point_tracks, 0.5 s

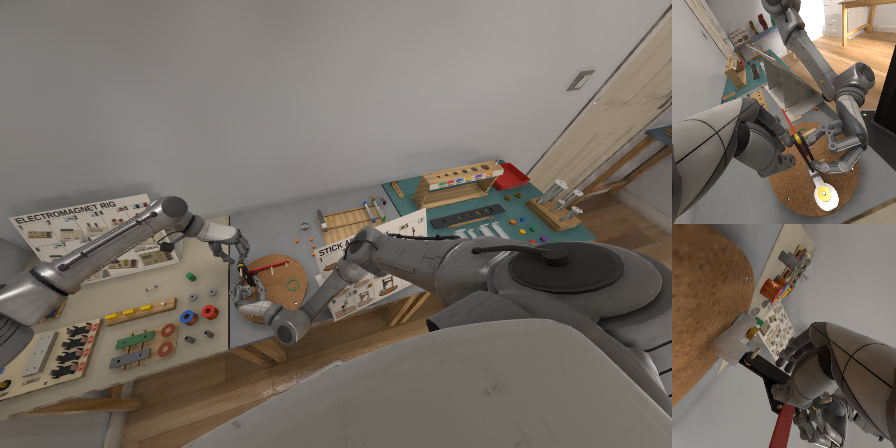R -299 193 762, -35 -73 59, -94 29 -19, 26, tips 15 29 134, 26 71 135, 6 71 135, -12 46 62. L -320 114 716, 6 76 65, -96 22 -17, 10, tips 16 -37 134, 25 -64 135, 7 -64 135, -11 -65 131. Base. Head -24 52. Camera 851, 0 -61 -79
0: (251.7, 314.0, 0.691)
1: (254.1, 277.6, 0.766)
2: (240.3, 282.2, 0.758)
3: (0.015, 0.029, 0.134)
4: (0.026, 0.071, 0.135)
5: (0.006, 0.071, 0.135)
6: (-0.012, 0.046, 0.062)
10: (220.1, 231.0, 0.638)
11: (229.9, 259.7, 0.713)
12: (239.8, 257.4, 0.718)
13: (0.016, -0.037, 0.134)
14: (0.025, -0.064, 0.135)
15: (0.007, -0.064, 0.135)
16: (-0.011, -0.065, 0.131)
base: (0.000, 0.000, 0.000)
head: (-0.420, 0.908)

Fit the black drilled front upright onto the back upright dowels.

0: (252.1, 317.6, 0.684)
1: (256.1, 279.9, 0.761)
2: (238.8, 285.8, 0.750)
3: (0.014, 0.021, 0.134)
4: (0.026, 0.074, 0.135)
5: (0.006, 0.075, 0.135)
6: (-0.011, 0.044, 0.070)
10: (220.2, 230.6, 0.639)
11: (229.9, 259.3, 0.714)
12: (239.8, 257.0, 0.719)
13: (0.017, -0.037, 0.134)
